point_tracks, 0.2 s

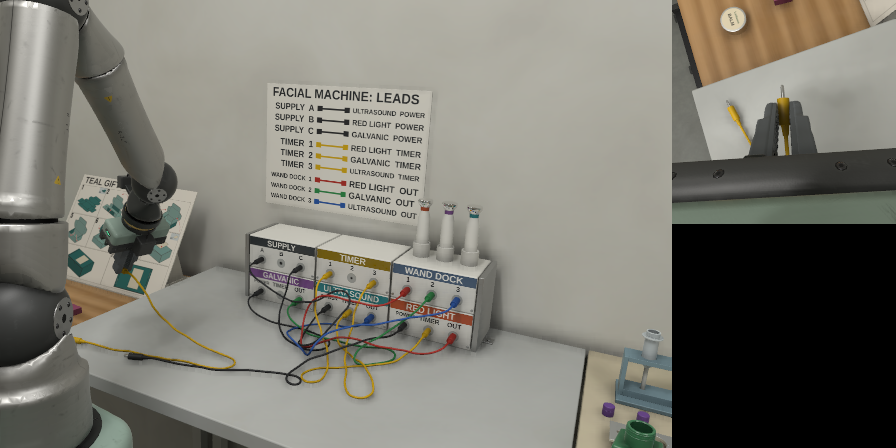R -418 81 1094, -46 69 56, 66 -15 73, 10. Base. Camera 509, 4 -97 -25
0: (138.0, 221.8, 1.028)
1: (114.6, 265.9, 1.083)
2: (129.2, 262.7, 1.106)
base: (0.000, 0.000, 0.000)

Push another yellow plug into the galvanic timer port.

0: (154.0, 214.1, 1.032)
1: (137.0, 256.7, 1.100)
2: (147.2, 255.1, 1.112)
